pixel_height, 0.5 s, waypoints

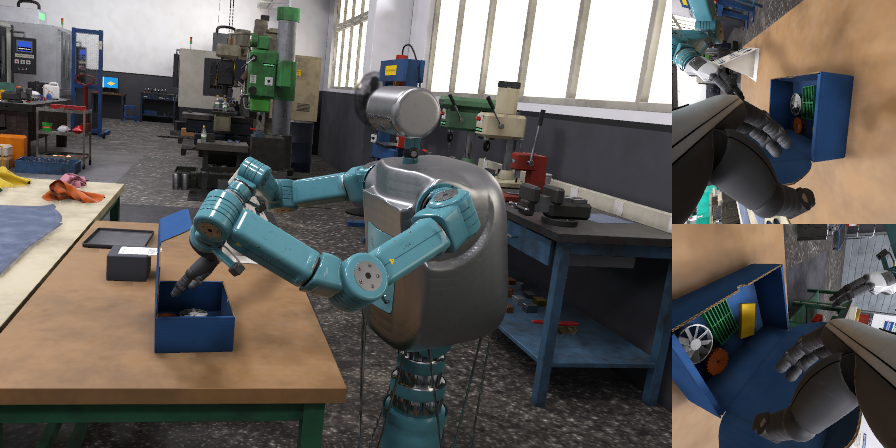R -294 387 1540, -70 71 -6, 22 13 -97, 50, tips 15 14 124, 21 79 125, 4 79 126. L -259 395 1200, -56 82 10, -19 -2 -98, 50, tips 15 -14 124, 21 -79 125, 4 -79 125. Base. Camera 577, 2 20 98, 100 -9 0

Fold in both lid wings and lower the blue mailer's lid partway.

R194229193492460485501t500500500i500500500 L167285175490511501501t500500500i500500500m500500500 B500500500
